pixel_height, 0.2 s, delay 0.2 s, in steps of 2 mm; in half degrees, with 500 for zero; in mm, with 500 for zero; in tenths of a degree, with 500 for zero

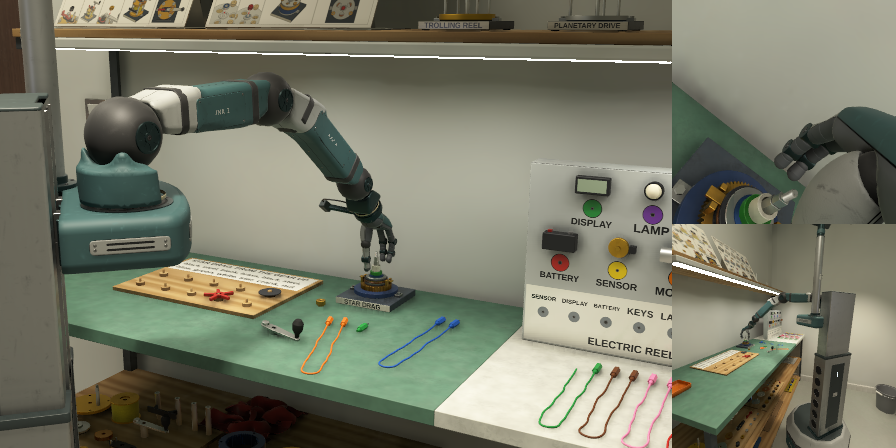R 94 546 1915, 1 100 2, 57 -2 82, 66, tips 15 6 125, 24 87 125, 7 87 126. Base. Camera 1462, 0 23 97, 100 0 0

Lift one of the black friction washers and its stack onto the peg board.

R376270445500500500501t500499500i500500500m500500500 B500500500
